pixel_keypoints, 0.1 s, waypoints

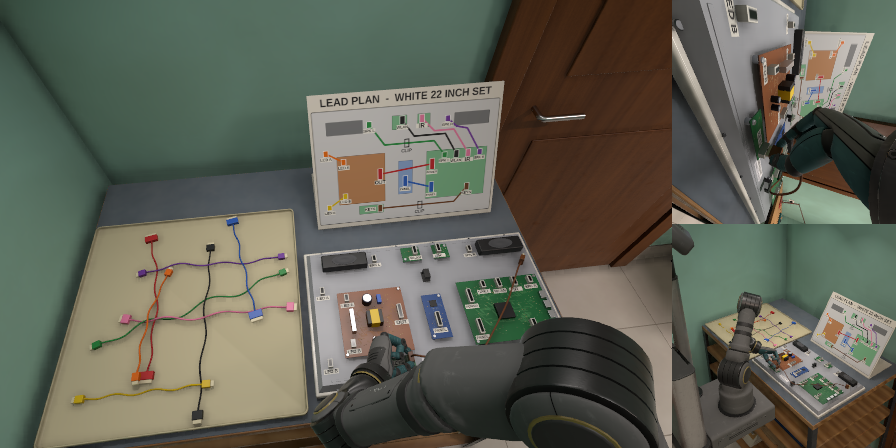R 125 235 692, 73 30 61, -9 -84 53, 4, tips 11 28 104, 13 52 105, 6 37 53. Base. Camera 1601, 0 -59 -81

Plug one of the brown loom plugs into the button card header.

R528686497572707505570691500t506524490i504476489m500500500 B500499500
